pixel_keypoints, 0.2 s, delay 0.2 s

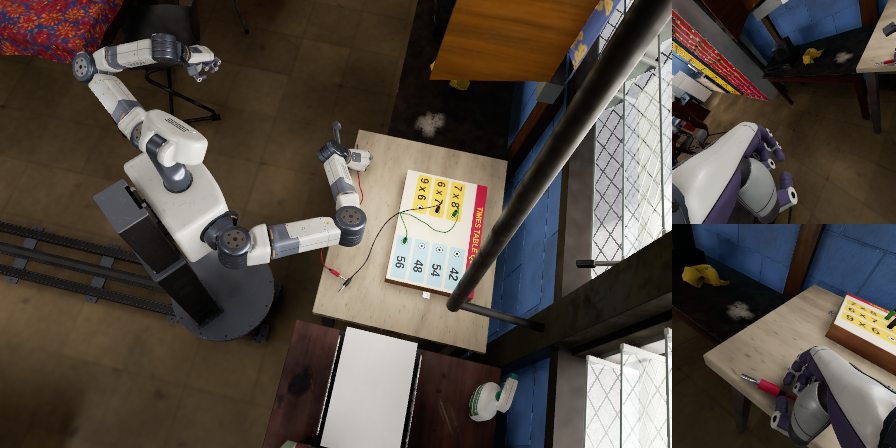R 82 -241 1936, -3 5 100, 100 2 3, 7, tips 17 31 106, 18 63 108, 7 44 74, -10 40 66, -21 39 59. L -425 -494 1716, -3 40 92, -71 64 -30, 7, tips 17 -31 106, 18 -63 108, 6 -43 74, -10 -41 66, -22 -39 60. Base. Camera 1682, 3 -40 -92

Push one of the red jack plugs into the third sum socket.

R523396505517405505524405505t500500500i500500500m500500500r500500499l499500500 L365240500368282499377274501t500500500i500500500m500500500l500500500 B500500500
